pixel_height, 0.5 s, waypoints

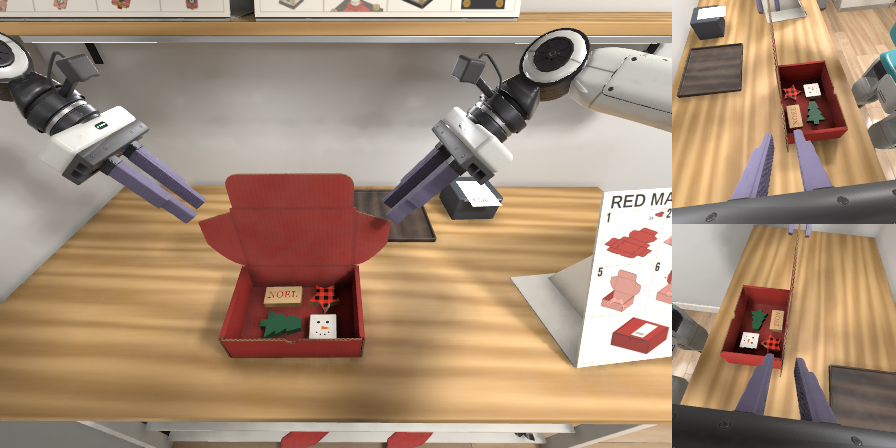R 97 276 350, -62 79 -4, 0 5 100, 30. L -242 275 349, 61 79 -3, 1 -5 -100, 30. Base. Head 0 42. Camera 493, 0 67 74, 100 0 0

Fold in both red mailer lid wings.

R367230165499501500478 L223230166499498500478 B500500500 E501500
